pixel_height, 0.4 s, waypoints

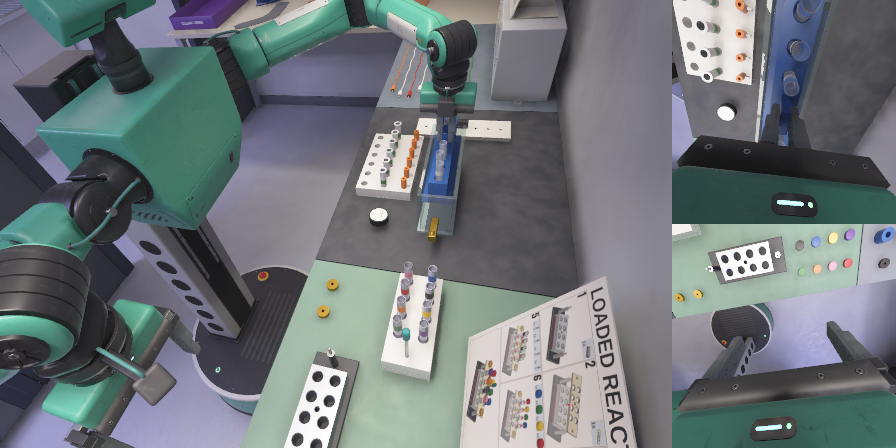R -268 427 148, 0 100 0, -28 0 -96, 110. L 171 550 739, 0 100 0, 96 0 -29, 12. Base. Camera 748, -11 74 67, 99 15 0

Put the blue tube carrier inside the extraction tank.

R161394321500500500500 L443153144500500500488 B500499499
